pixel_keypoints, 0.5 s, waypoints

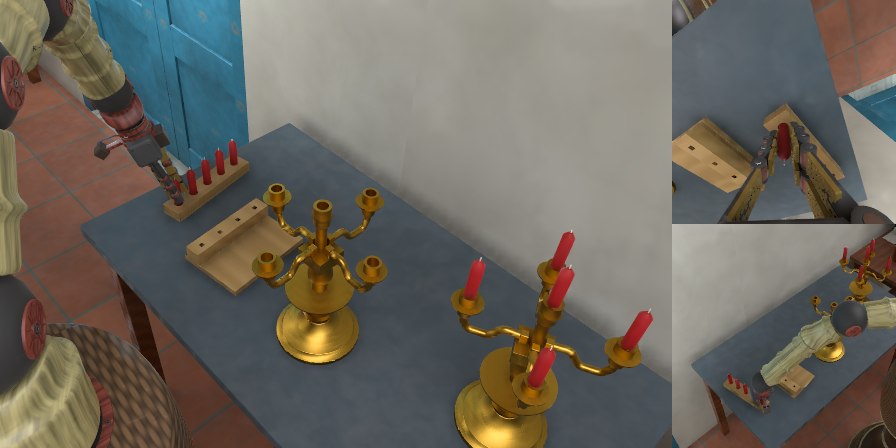R -348 -71 1346, 25 63 74, -33 -66 67, 17. Base. Camera 1700, 4 -72 -70

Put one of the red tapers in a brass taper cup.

R313381491340446496339437488 B500500500
